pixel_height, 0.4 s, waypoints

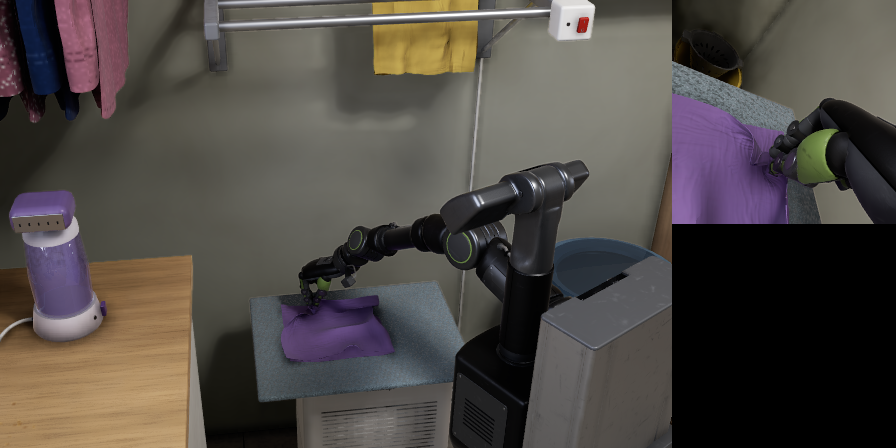R -58 1080 1540, -9 99 5, -90 -10 43, 0, tips 16 43 113, 26 55 111, 7 59 114, -12 46 62, -26 44 57. Camera 1149, 0 50 87, 100 1 0

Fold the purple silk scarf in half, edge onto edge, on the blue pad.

R305295067500533506500t500501500i500500501m500500500r500500500l500500500
